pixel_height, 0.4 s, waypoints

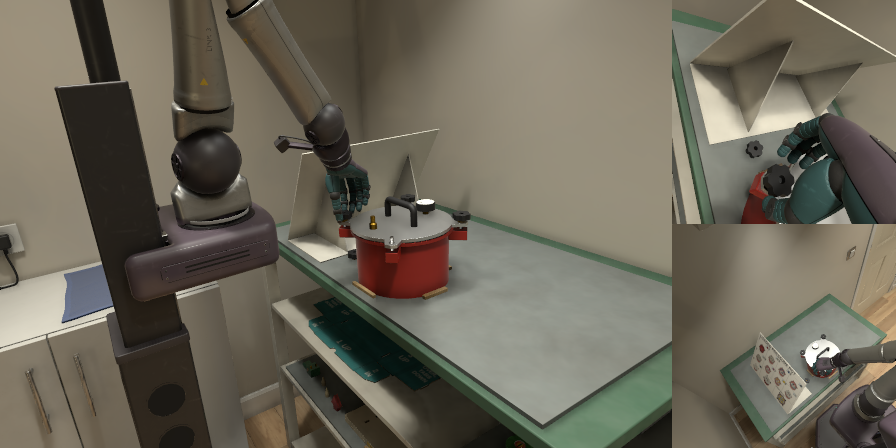R -9 311 966, 1 100 1, 30 -1 96, 46, tips 15 16 125, 21 77 125, 4 77 125, -13 78 122, -28 79 109. Base. Camera 471, -3 33 94, 100 8 0

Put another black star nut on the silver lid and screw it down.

R341212159499404501500t500500500i501500500m500500500r500500500l500500500 B500500500
